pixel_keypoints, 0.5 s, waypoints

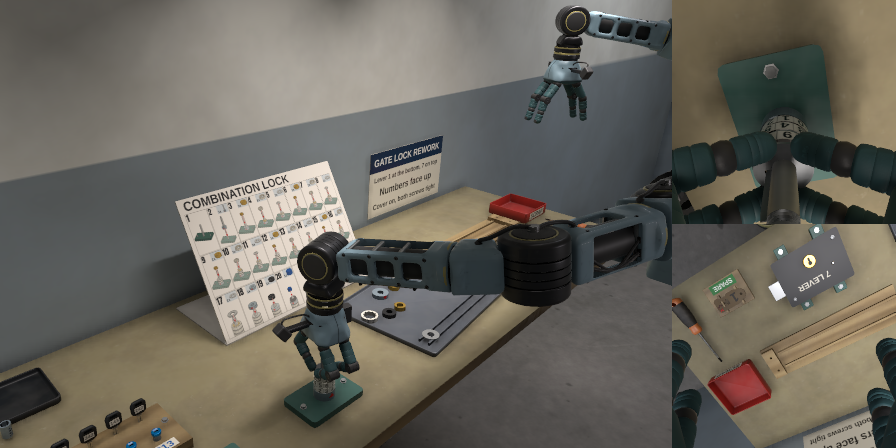R 546 -270 1382, -2 92 39, -95 10 -28, 112, tips 19 -66 131, 19 66 131, -19 66 131, -19 -66 131. L -19 255 947, -1 92 39, -54 -33 77, 6, tips 18 11 108, 19 -12 108, -19 -12 109, -19 12 108. Base. Camera 660, 2 -92 -39

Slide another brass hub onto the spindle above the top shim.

R726262500739335500695338500 L488631501481711509495732493t500510501i500490501m500491500r500510501
